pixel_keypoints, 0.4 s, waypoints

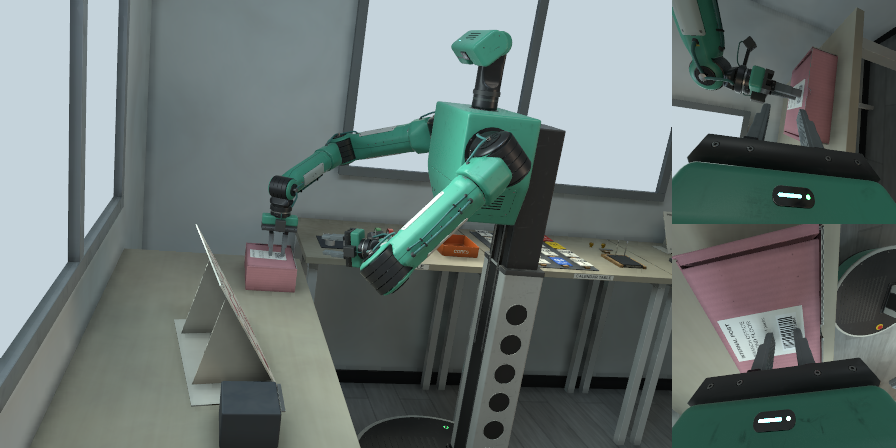R -189 89 2079, -11 97 21, 98 8 17, 28. L -28 64 2016, -89 -8 44, 5 96 28, 40. Base. Camera 737, 12 -96 -26

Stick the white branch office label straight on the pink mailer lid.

R445458502429511501455514504 L526526497492548502490492493 B500500500
